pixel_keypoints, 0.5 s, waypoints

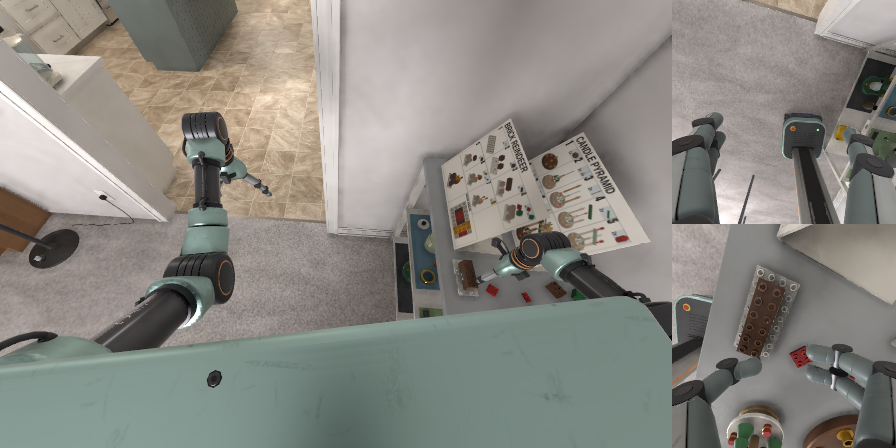R 493 169 773, 0 49 87, 92 -33 19, 42, tips 0 -30 129, 12 29 131, -12 29 130. L -280 -87 722, 0 50 87, 99 -9 5, 126, tips 0 75 145, 12 -74 147, -12 -74 147. Base. Camera 832, 0 -49 -87

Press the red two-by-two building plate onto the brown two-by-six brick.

R688572506658602496668577514t500500500i500500500m500500500 L391413500431452500382458500 B500500500
